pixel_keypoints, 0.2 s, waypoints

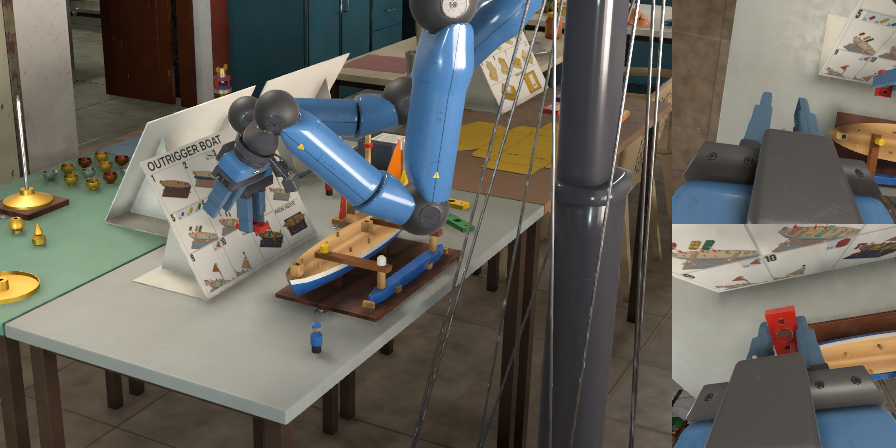R -170 -2 2220, 1 94 34, 51 -30 81, 31. L -207 -33 1942, -49 68 55, 51 -29 81, 30. Base. Camera 901, 0 -94 -35

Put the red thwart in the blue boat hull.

R416410498412500500424490496 L417398497395463498378474497 B455500500
